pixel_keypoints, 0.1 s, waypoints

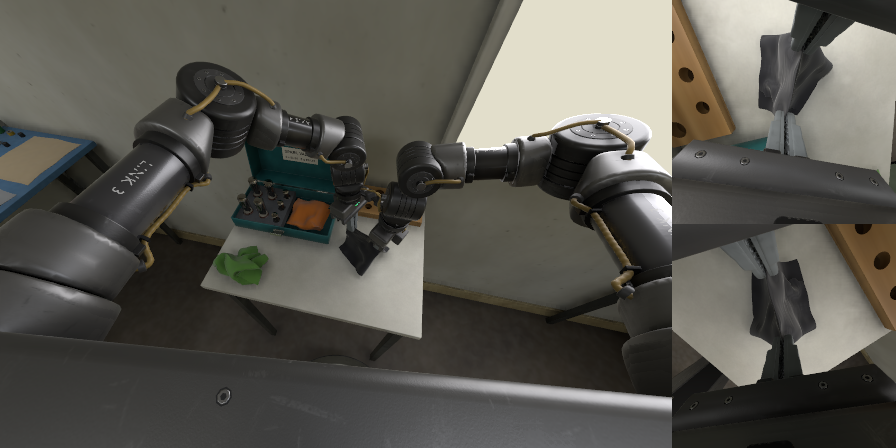R 119 55 682, -10 49 87, 64 -64 43, 3. L 47 6 718, 11 64 77, -64 63 -44, 3. Base. Head 5 55. Camera 692, 0 -57 -82

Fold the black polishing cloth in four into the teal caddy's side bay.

R551474449535510464538504459 L506439442509487458511482453 B500500500 E505500
